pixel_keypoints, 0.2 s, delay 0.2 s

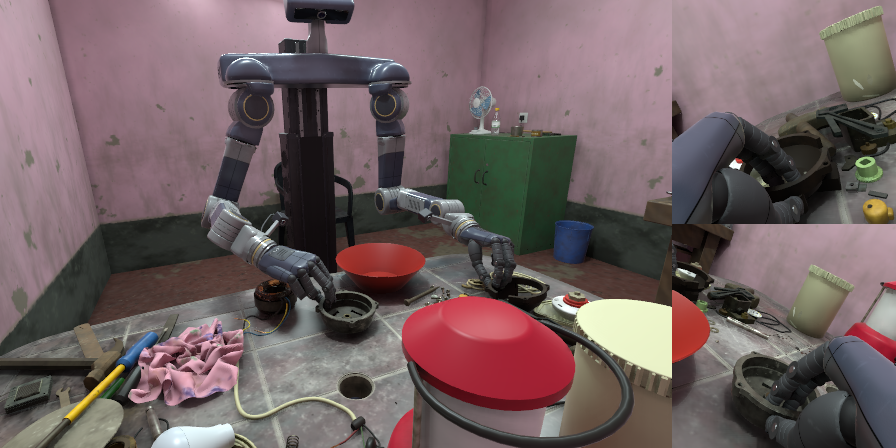R -21 144 677, 54 83 15, 65 -29 -70, 1, tips 15 39 124, 25 54 125, 7 55 125, -10 41 58, -21 40 53. L 325 119 730, 2 92 -38, -46 35 82, 5, tips 15 -34 124, 23 -55 125, 6 -54 124, -10 -41 57, -21 -40 52. Camera 369, -3 -96 -29

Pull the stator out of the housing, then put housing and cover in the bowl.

R451493480485574477490571483t503522491i497488495m499490495r499501498l500501498 L646504500653586497661583503t502479492i498510496m499510495r499498499l500499499
